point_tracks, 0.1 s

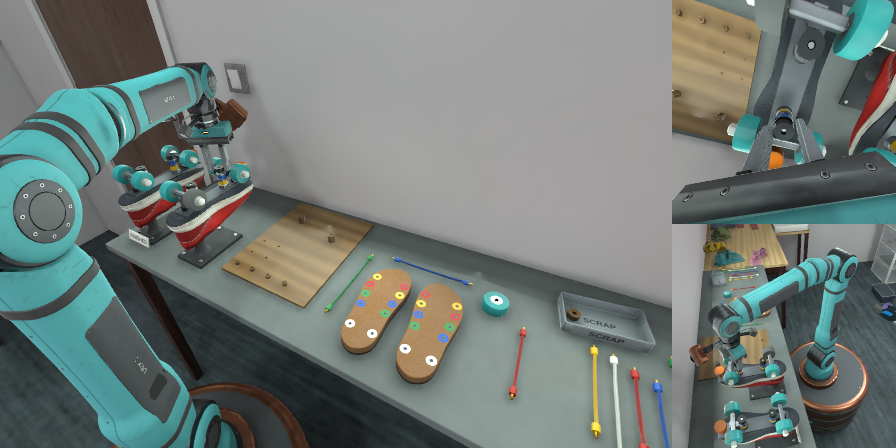R -329 -162 924, 5 81 58, -100 2 6, 33. Camera 1413, -5 -81 -59
0: (205.8, 123.3, 0.854)
1: (227.1, 165.1, 0.923)
2: (208.7, 165.7, 0.926)

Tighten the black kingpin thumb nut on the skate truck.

0: (205.8, 123.1, 0.853)
1: (226.9, 162.7, 0.935)
2: (208.3, 167.9, 0.913)
